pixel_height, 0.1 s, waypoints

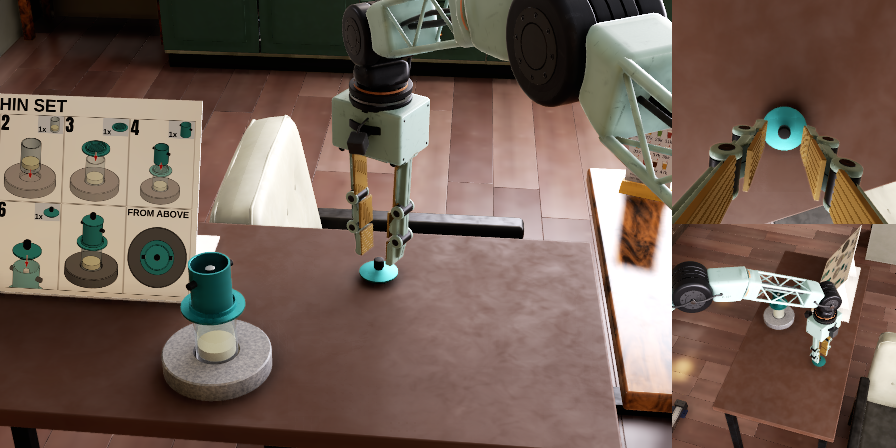R 56 876 1401, 0 100 0, -82 0 58, 42. Camera 938, -1 52 86, 100 1 0

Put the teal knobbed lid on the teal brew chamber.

R378252042500500500500
